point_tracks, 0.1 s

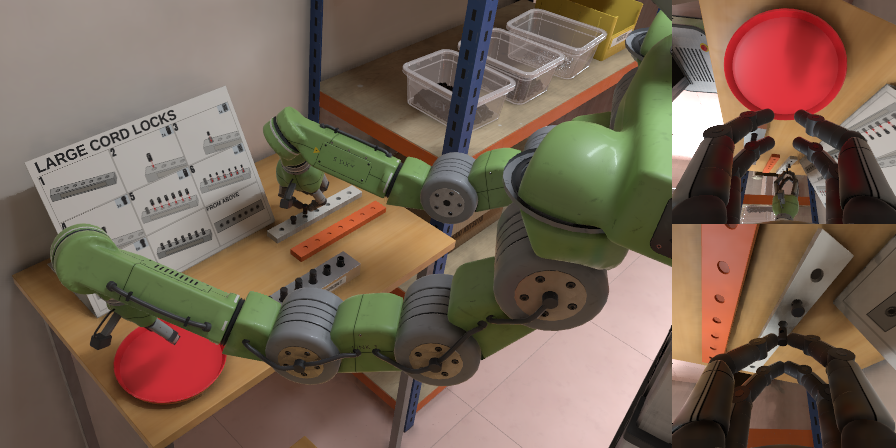R -62 -55 1458, 9 43 90, -96 -22 20, 8, tips 18 -13 146, 18 11 146, -18 5 146, -18 -5 145. L -275 157 1109, 20 45 87, -85 -36 38, 21, tips 18 19 146, 18 -19 146, -18 -18 146, -18 19 147. Base. Camera 943, 4 -77 -64
0: (298.2, 168.9, 1.350)
1: (312.3, 198.4, 1.455)
2: (299.9, 195.7, 1.460)
3: (0.018, -0.013, 0.146)
4: (0.018, 0.011, 0.146)
5: (-0.018, 0.005, 0.146)
6: (-0.018, -0.005, 0.145)
10: (130.9, 293.5, 1.004)
11: (155.2, 314.7, 1.116)
12: (174.6, 325.3, 1.101)
13: (0.018, 0.019, 0.146)
14: (0.018, -0.019, 0.146)
15: (-0.018, -0.018, 0.146)
16: (-0.018, 0.019, 0.147)
base: (0.000, 0.000, 0.000)

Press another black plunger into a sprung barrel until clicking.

0: (301.5, 158.6, 1.321)
1: (312.5, 188.7, 1.428)
2: (303.3, 187.0, 1.431)
3: (0.018, 0.003, 0.139)
4: (0.018, -0.013, 0.134)
5: (-0.018, -0.017, 0.133)
6: (-0.018, 0.015, 0.134)
10: (131.1, 293.5, 1.004)
11: (155.3, 314.6, 1.116)
12: (174.7, 325.4, 1.100)
15: (-0.018, -0.018, 0.147)
